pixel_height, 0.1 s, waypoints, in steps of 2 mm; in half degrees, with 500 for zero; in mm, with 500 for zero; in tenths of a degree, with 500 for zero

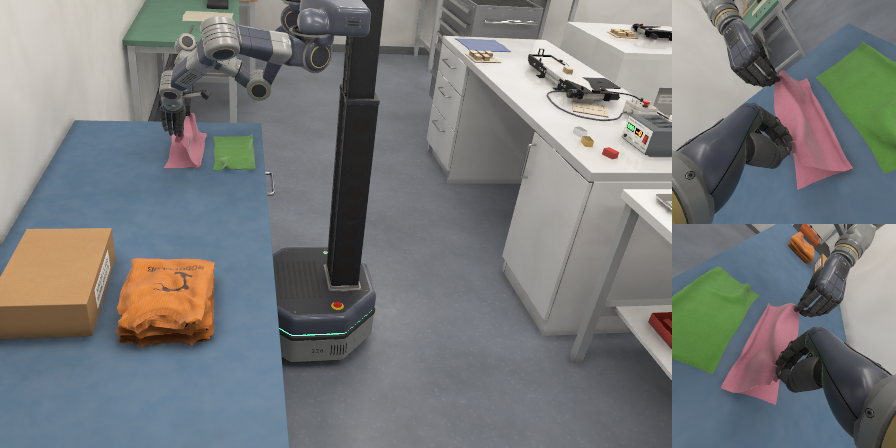R -472 820 2063, 0 100 -3, 4 -3 -100, 0, tips 16 45 122, 21 57 125, 5 54 124, -13 51 122, -27 53 109. L -458 822 1874, -1 100 3, 24 3 -97, 0, tips 16 -45 122, 21 -57 125, 4 -54 124, -13 -52 122, -28 -54 109. Base. Camera 1727, 4 52 85, 100 -7 0

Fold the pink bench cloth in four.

R192108458499501501500t500512494i499489496m500497499r500501500l500500500 L185129457501499499500t501488495i499511496m500503499r500500500l500500500 B500500500
